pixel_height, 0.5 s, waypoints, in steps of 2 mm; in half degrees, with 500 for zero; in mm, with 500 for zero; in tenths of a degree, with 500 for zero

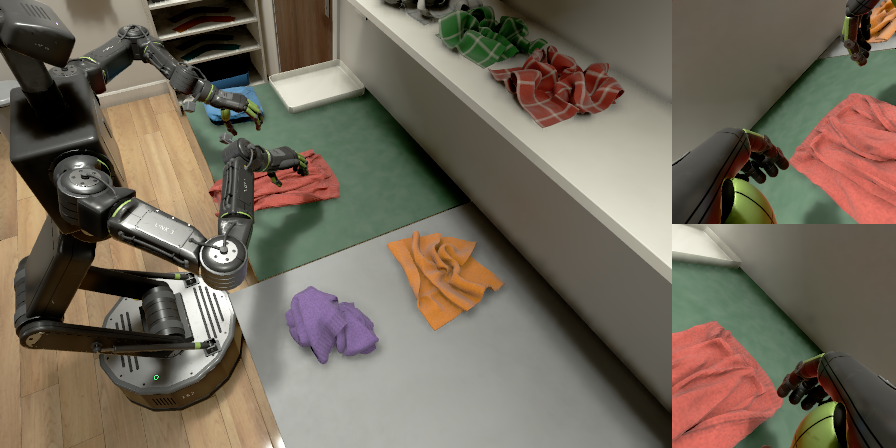R -135 868 924, 14 98 14, 71 -20 67, 50, tips 15 16 124, 21 80 126, 4 81 125, -12 82 122, -27 84 109. L -276 855 1122, 25 97 1, -97 25 -6, 62, tips 15 -8 125, 21 -85 125, 4 -86 125, -12 -85 122, -28 -88 109. Base. Camera 1803, 0 76 65, 100 0 0

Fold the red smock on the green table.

R325186426489554516504t500497500i500501500m500500500r500500500l500501500 L245128474500500500499t500500500i500500500m500500500l500500500 B500500500
